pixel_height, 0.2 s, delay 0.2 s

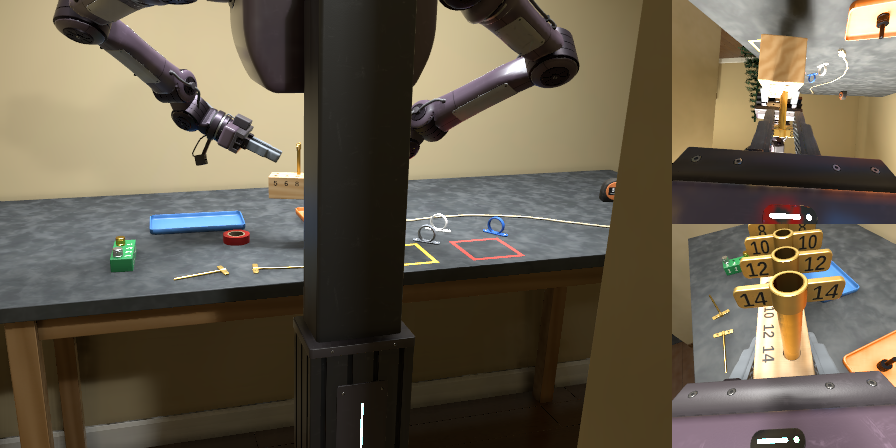R -27 401 1513, -84 54 6, 7 0 100, 50. L -131 329 1527, 90 43 -6, 7 0 100, 22. Base. Camera 543, 1 31 95, 100 -2 0

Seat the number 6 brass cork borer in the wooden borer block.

R321187142500500501490 L275154213500500500500 B500499500
